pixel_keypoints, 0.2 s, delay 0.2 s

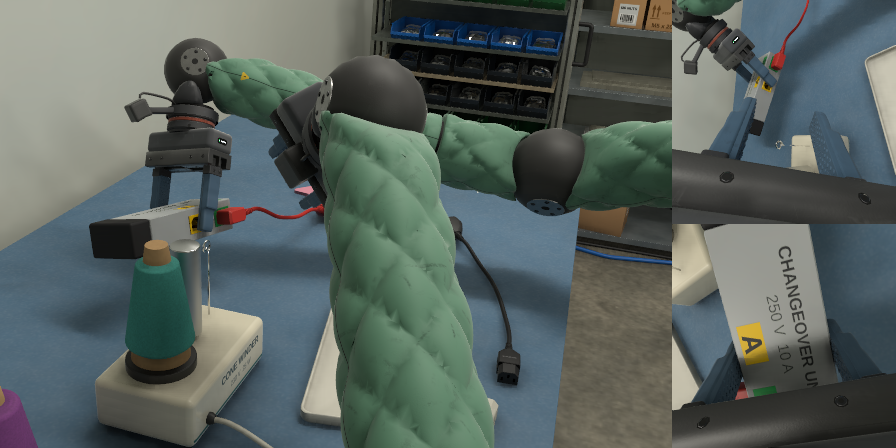R -205 -2 1055, -8 99 -13, -86 0 52, 71. L -42 -52 831, -34 18 92, 52 86 2, 52. Camera 529, 5 -91 -40

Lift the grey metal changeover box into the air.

R378347513391459487352479491 L502342612473451584450360598
